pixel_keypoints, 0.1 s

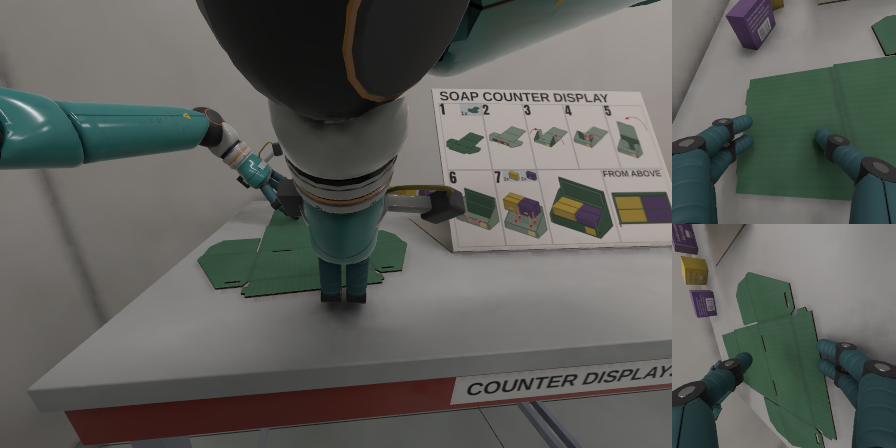R 13 31 272, 6 42 90, -5 91 -42, 67, tips 0 -42 146, 12 41 146, -12 43 146. L -103 -45 547, 64 61 47, 13 52 -85, 65, tips 0 41 146, 12 -40 147, -12 -40 147. Base. Head 7 19. Camera 160, 0 -95 -32

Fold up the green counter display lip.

R507464500510490503508596498t500500500i500500500m500500500 L418429509456495505459468515t500508501i500500500m500500500 B500500500
